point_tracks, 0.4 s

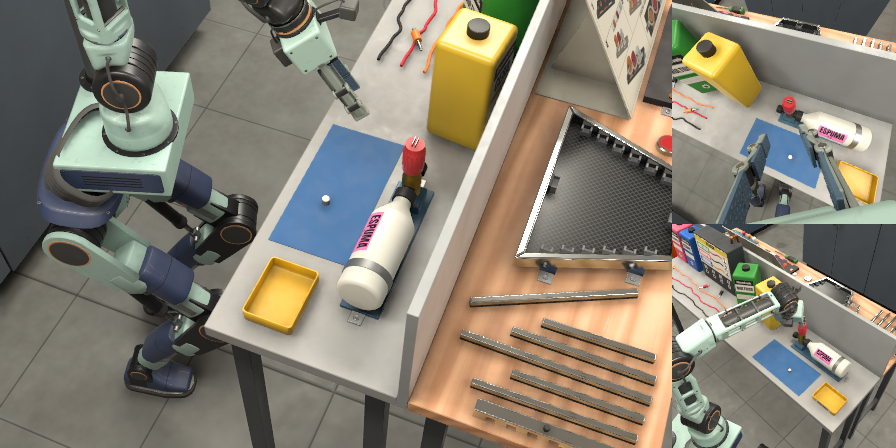R 25 -204 1400, 47 47 75, 23 75 -62, 52. Base. Camera 1278, -1 -60 -80
0: (314.1, 46.7, 1.311)
1: (345.6, 79.1, 1.422)
2: (356.3, 109.2, 1.378)
base: (0.000, 0.000, 0.000)

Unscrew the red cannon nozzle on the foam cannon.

0: (365.8, 44.7, 1.310)
1: (375.9, 84.6, 1.427)
2: (383.1, 116.3, 1.384)
